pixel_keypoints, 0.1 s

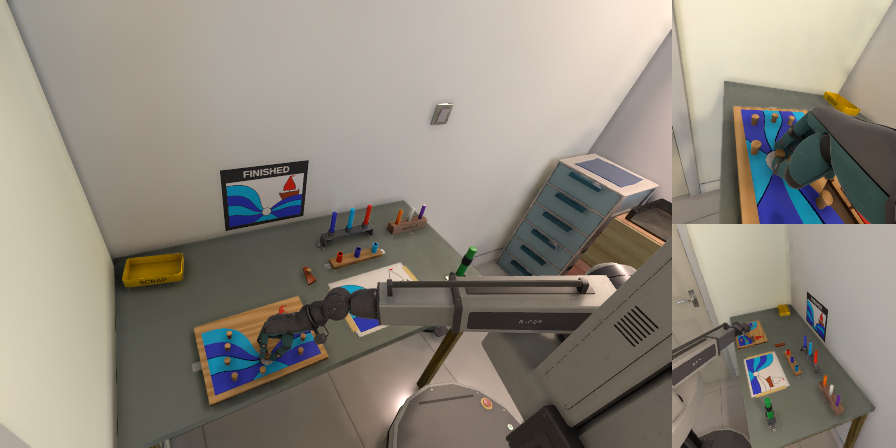R -174 337 857, -37 88 28, -93 -37 -5, 8, tips 15 36 122, 23 61 123, 6 57 123, -8 29 69, -17 30 61. Base. Camera 851, 14 -77 -62

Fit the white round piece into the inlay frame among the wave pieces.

R447636499438696500425688499t500500500i500501500m500501500r500500500l500500500 B500500500
